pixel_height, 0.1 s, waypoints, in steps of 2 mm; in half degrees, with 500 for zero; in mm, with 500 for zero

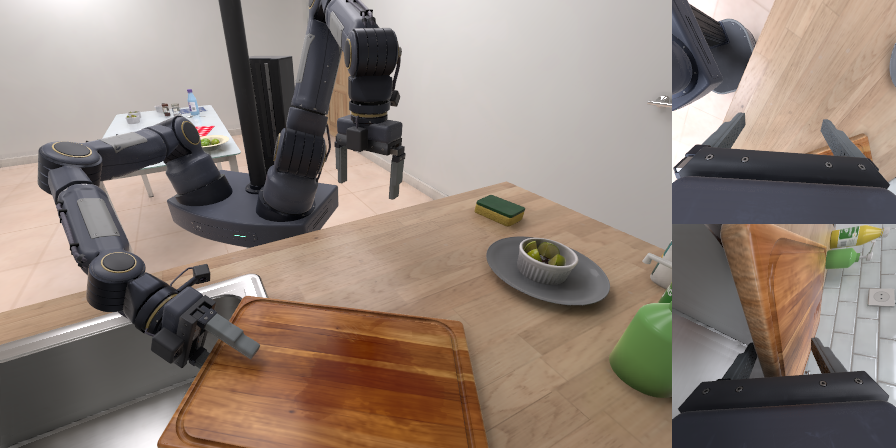R -142 398 283, 85 40 -35, 40 -91 -7, 77. L 54 257 572, 0 100 0, 77 0 -64, 110. Camera 1318, -1 52 85, 100 2 0

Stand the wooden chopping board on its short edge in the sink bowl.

R240363461500500500500 L366182531500499500500
